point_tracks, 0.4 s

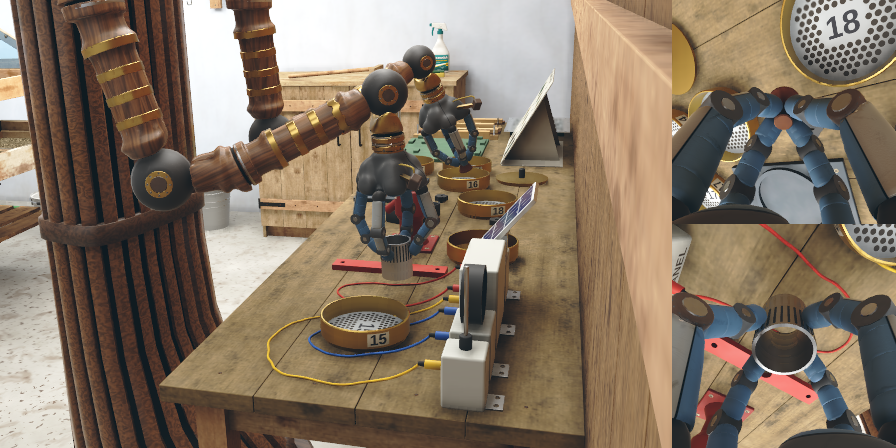R 111 39 1409, 9 95 30, -89 -5 45, 52, tips 0 -36 178, 36 0 178, 1 36 178, -36 0 178. L 327 -173 1988, 44 80 42, 14 40 -91, 11, tips 0 15 178, 15 0 178, 0 -15 179, -15 0 178. Camera 555, -4 -96 -29
0: (390.2, 181.6, 1.373)
1: (413.2, 245.6, 1.392)
2: (376.9, 243.0, 1.425)
3: (0.000, -0.036, 0.178)
4: (0.036, 0.000, 0.178)
5: (0.001, 0.036, 0.178)
6: (-0.036, 0.000, 0.178)
10: (442.9, 117.4, 1.938)
11: (461.9, 158.6, 1.974)
12: (458.5, 154.8, 2.002)
13: (0.000, 0.015, 0.178)
14: (0.015, 0.000, 0.178)
15: (0.000, -0.015, 0.179)
16: (-0.015, 0.000, 0.178)

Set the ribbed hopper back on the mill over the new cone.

0: (378.8, 139.5, 1.395)
1: (411.5, 196.1, 1.422)
2: (383.1, 201.4, 1.445)
3: (0.000, -0.018, 0.168)
4: (0.010, 0.000, 0.164)
5: (0.000, 0.010, 0.164)
6: (-0.010, 0.000, 0.164)
10: (442.6, 117.3, 1.938)
11: (461.1, 157.8, 1.979)
12: (458.9, 155.2, 1.997)
13: (0.001, -0.005, 0.165)
14: (-0.015, 0.002, 0.158)
15: (0.001, 0.015, 0.159)
16: (0.013, 0.000, 0.159)
